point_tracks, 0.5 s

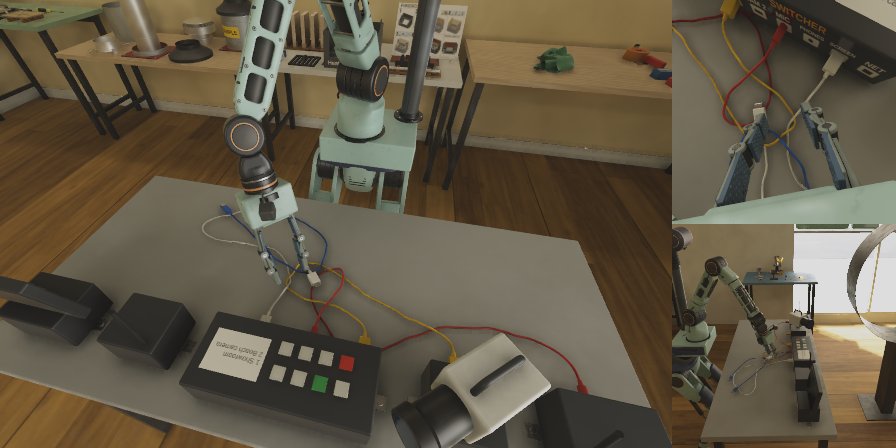R -100 91 641, 20 87 46, -84 39 -37, 51. Base. Camera 1398, 0 -70 -72
0: (270.9, 216.2, 0.586)
1: (302.7, 258.4, 0.654)
2: (272.5, 273.5, 0.627)
base: (0.000, 0.000, 0.000)

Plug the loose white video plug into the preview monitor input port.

0: (275.3, 219.6, 0.580)
1: (306.8, 262.2, 0.647)
2: (276.2, 277.1, 0.622)
